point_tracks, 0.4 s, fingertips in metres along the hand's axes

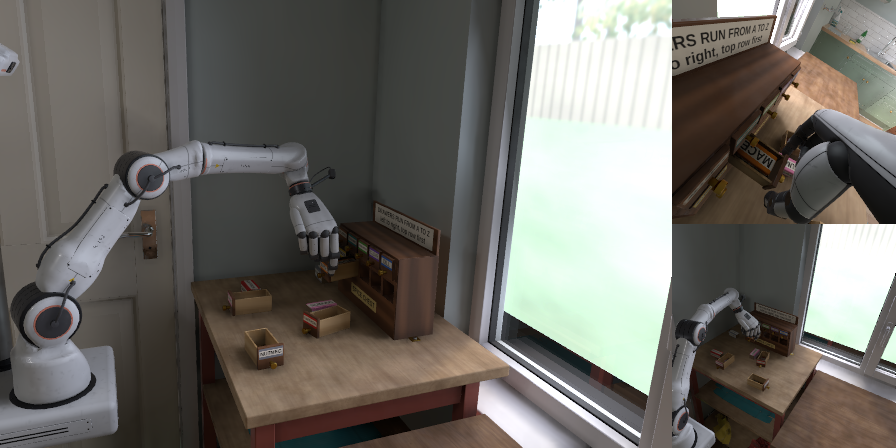R -32 104 1494, 5 91 41, 43 36 -83, 43, tips 21 22 176, 21 111 178, 9 62 101, -14 58 88, -31 57 78. Base. Camera 600, 3 -97 -25
0: (320.7, 221.2, 1.444)
1: (318.5, 256.5, 1.520)
2: (328.1, 266.1, 1.468)
3 thumb: (0.021, 0.022, 0.176)
4 index: (0.021, 0.111, 0.178)
5 middle: (0.009, 0.062, 0.101)
6 ring: (-0.014, 0.058, 0.088)
7 little: (-0.031, 0.057, 0.078)
base: (0.000, 0.000, 0.000)

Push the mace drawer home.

0: (299.1, 225.5, 1.436)
1: (298.3, 259.5, 1.516)
2: (311.7, 268.1, 1.471)
3 thumb: (0.021, 0.021, 0.176)
5 middle: (0.008, 0.062, 0.105)
6 ring: (-0.014, 0.057, 0.093)
7 little: (-0.030, 0.055, 0.084)
